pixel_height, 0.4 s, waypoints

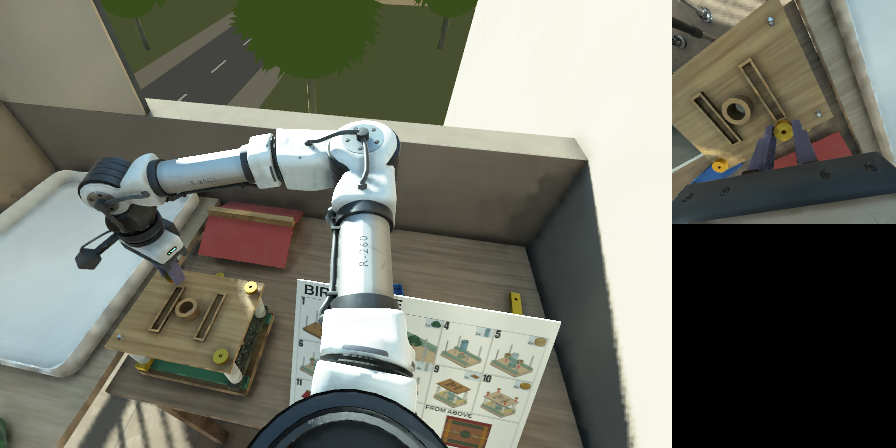R -323 513 347, -1 100 0, -88 0 47, 23. Base. Camera 718, 0 73 68, 100 0 0

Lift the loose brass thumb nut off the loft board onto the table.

R194253206500591500494 B500500500
